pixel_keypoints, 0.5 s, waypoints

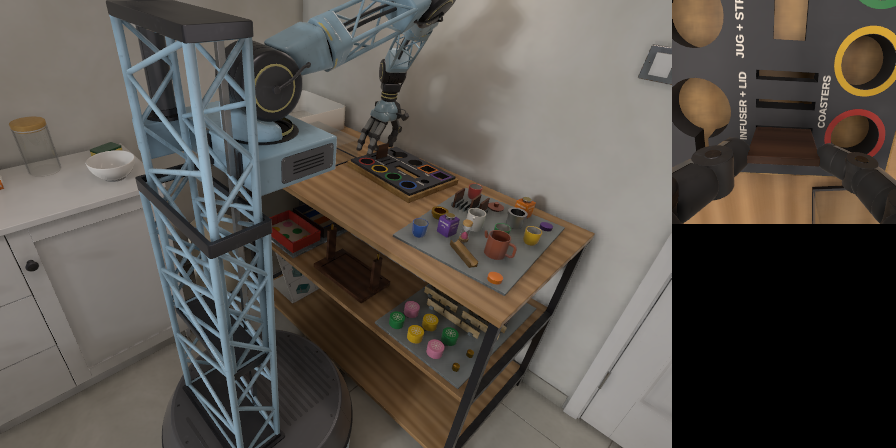R 186 -316 1629, -5 83 56, -80 30 -52, 50, tips 0 -39 176, 30 96 176, 0 35 178, -30 96 176. Base. Camera 1499, 5 -83 -55

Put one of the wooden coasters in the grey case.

R550340505550382502540386507t500511498i500500500m500482496r500500500 B500500500
